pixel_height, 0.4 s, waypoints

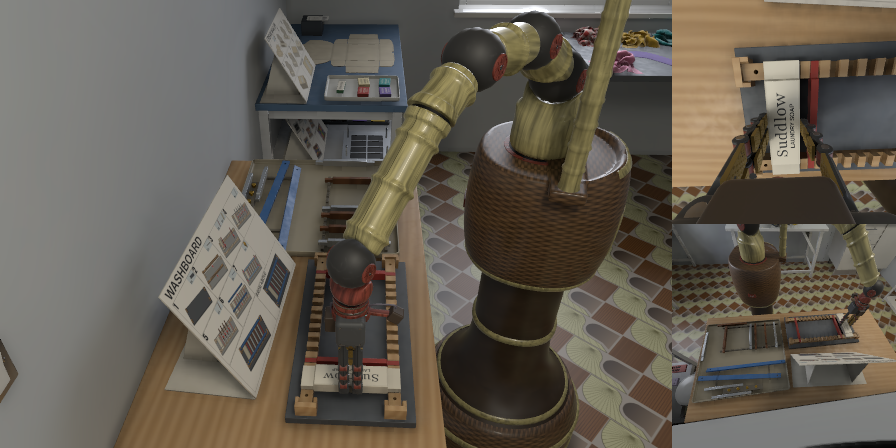R 19 882 724, 0 100 0, 5 0 100, 49. Base. Camera 950, -1 59 81, 100 1 0

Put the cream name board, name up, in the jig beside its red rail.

R350375055500500500487 B500500500
